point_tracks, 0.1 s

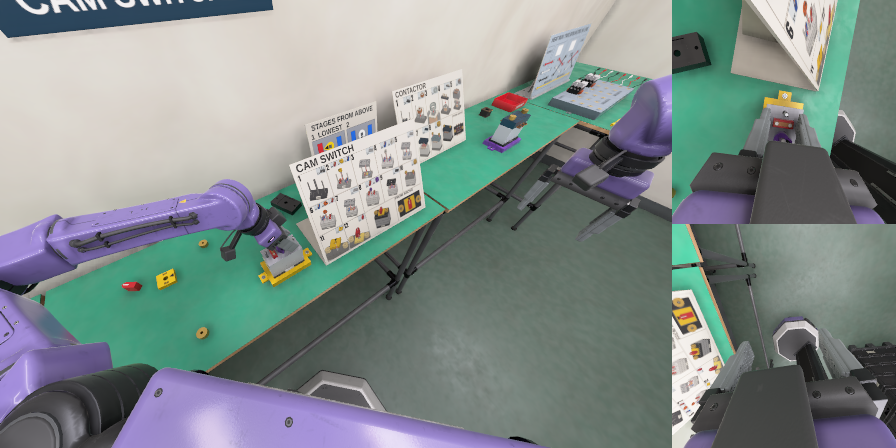R 426 -14 438, 0 63 77, 65 59 -48, 94. L -126 43 590, 36 37 86, 58 63 -52, 38. Base. Camera 587, 0 -63 -77
0: (610.9, 164.7, 0.345)
1: (521.9, 200.2, 0.466)
2: (587.3, 233.7, 0.411)
10: (257.3, 222.0, 0.487)
11: (292.3, 246.7, 0.575)
12: (282.1, 232.0, 0.604)
base: (0.000, 0.000, 0.000)

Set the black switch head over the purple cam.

0: (611.4, 164.7, 0.345)
1: (522.1, 200.2, 0.465)
2: (587.6, 233.8, 0.410)
10: (253.3, 211.8, 0.463)
11: (291.1, 240.0, 0.549)
12: (279.4, 223.5, 0.582)
base: (0.000, 0.000, -0.001)
